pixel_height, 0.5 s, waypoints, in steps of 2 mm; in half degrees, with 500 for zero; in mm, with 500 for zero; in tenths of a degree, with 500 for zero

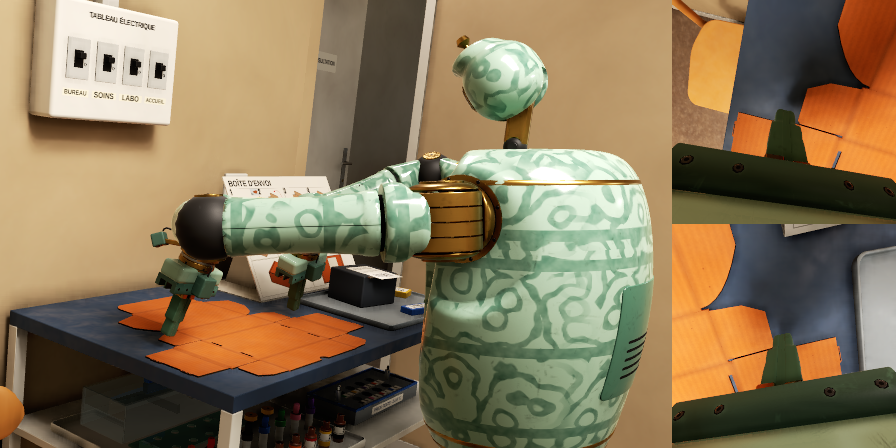R -43 406 1632, -9 96 26, 57 -17 81, 0. L -245 400 1333, -28 96 -3, 52 18 84, 0. Base. Camera 1317, 2 14 99, 99 -12 0

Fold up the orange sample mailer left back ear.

R293306451500500500500 L167333453500500500500 B500500500
